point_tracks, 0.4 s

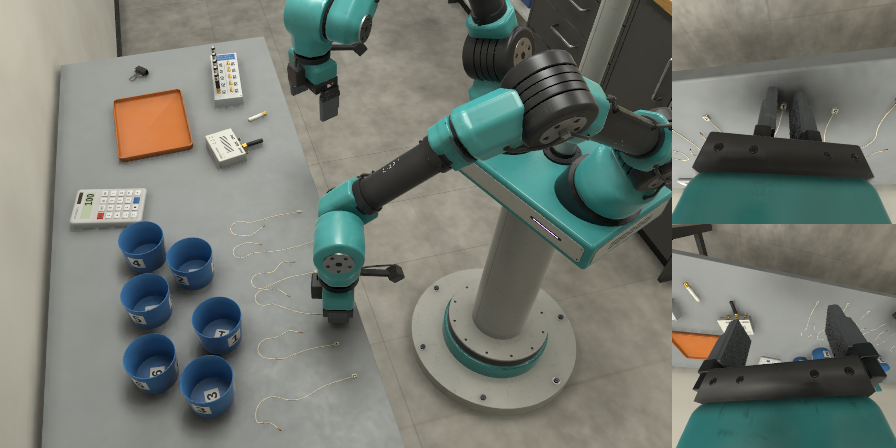R -45 -250 1255, 0 67 75, 59 60 -54, 94. L 5 159 1144, 0 66 75, -4 75 -66, 18. Camera 972, 0 -67 -75
0: (310.9, 46.5, 1.165)
1: (296.9, 85.1, 1.286)
2: (329.2, 113.1, 1.224)
10: (338.0, 270.0, 1.054)
11: (337.5, 318.6, 1.131)
12: (338.1, 301.1, 1.157)

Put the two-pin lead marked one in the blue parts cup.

10: (338.1, 270.3, 1.055)
11: (337.5, 315.9, 1.136)
12: (338.0, 303.9, 1.153)
